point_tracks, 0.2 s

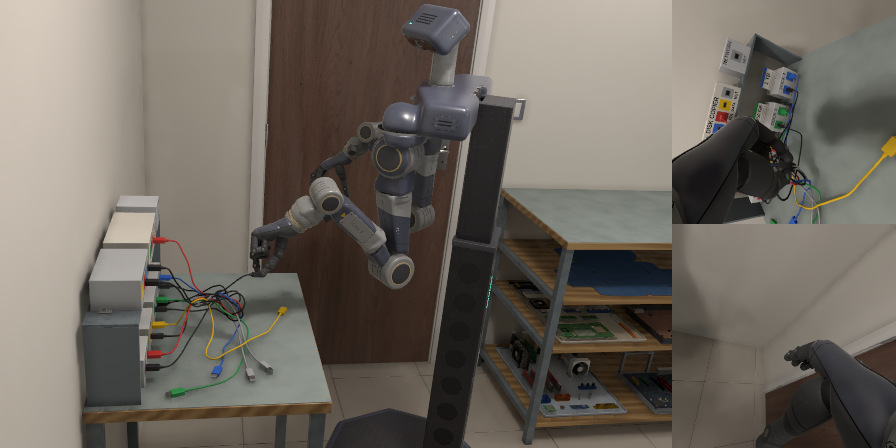R -20 -111 2238, -8 93 36, -95 -18 26, 96, tips 15 -12 123, 21 106 124, 4 106 125, -13 107 122, -28 104 102. L -174 110 1598, -26 96 -3, 91 24 -35, 0, tips 10 -40 123, 20 -58 125, 6 -45 63, -10 -43 56, -22 -42 51. Base. Camera 834, 8 -93 -36
0: (331.8, 153.8, 2.195)
1: (345.8, 192.0, 2.223)
2: (312.4, 186.2, 2.253)
3: (0.015, -0.012, 0.123)
4: (0.021, 0.106, 0.124)
5: (0.004, 0.106, 0.125)
6: (-0.013, 0.107, 0.122)
7: (-0.028, 0.104, 0.102)
10: (274.3, 220.7, 1.602)
11: (264.4, 271.1, 1.595)
12: (257.0, 268.9, 1.602)
13: (0.010, -0.040, 0.123)
14: (0.020, -0.058, 0.125)
15: (0.006, -0.045, 0.063)
16: (-0.010, -0.043, 0.056)
17: (-0.022, -0.042, 0.051)
base: (0.000, 0.000, 0.000)

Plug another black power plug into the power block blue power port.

0: (331.7, 153.8, 2.196)
1: (345.8, 192.1, 2.224)
2: (312.3, 186.3, 2.253)
10: (279.3, 215.0, 1.570)
11: (269.6, 266.5, 1.567)
12: (262.2, 264.1, 1.575)
13: (0.019, -0.059, 0.115)
14: (0.020, -0.038, 0.116)
16: (-0.011, -0.043, 0.056)
17: (-0.021, -0.041, 0.052)
